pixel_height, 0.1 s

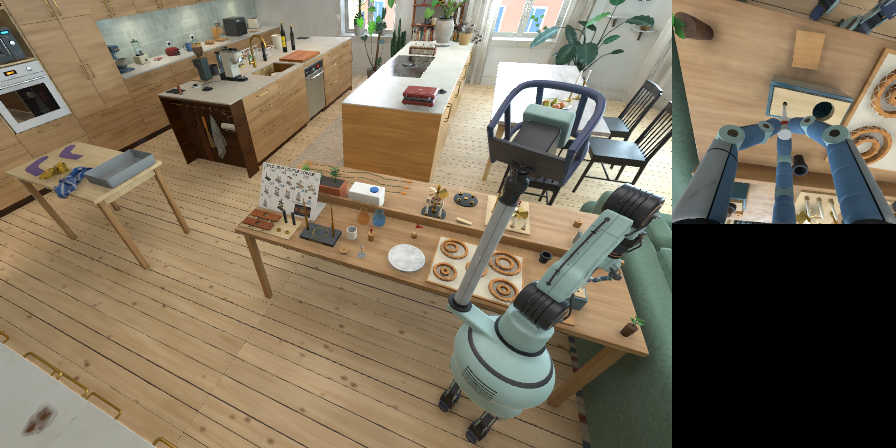R 1024 1051 790, 0 100 0, -74 0 68, 10, tips 0 -12 146, 12 7 146, -11 7 146. Base. Camera 1236, -3 66 75, 100 5 0

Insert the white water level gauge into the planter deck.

R590278179500500499490t499508496i491496496m511494494
